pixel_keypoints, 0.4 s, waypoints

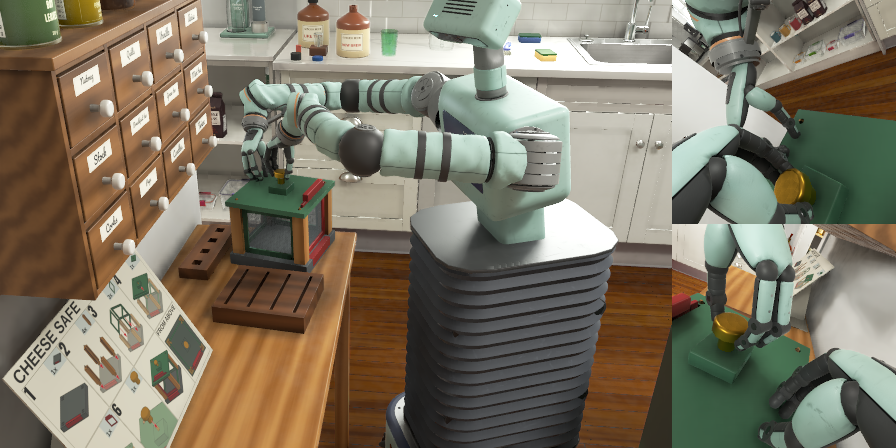R -184 -122 1695, 29 92 27, -49 39 -78, 14, tips 12 26 105, 18 52 105, 4 52 105. L -131 -121 1622, 1 89 45, 72 30 -62, 26, tips 14 -22 104, 18 -61 105, 3 -59 104. Base. Camera 1583, 0 -89 -45

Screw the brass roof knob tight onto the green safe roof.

R410361502430425504422433500t500500499i500500500m499509504 L440351501442427501443419501t501475491i500518495m501508498 B500499500
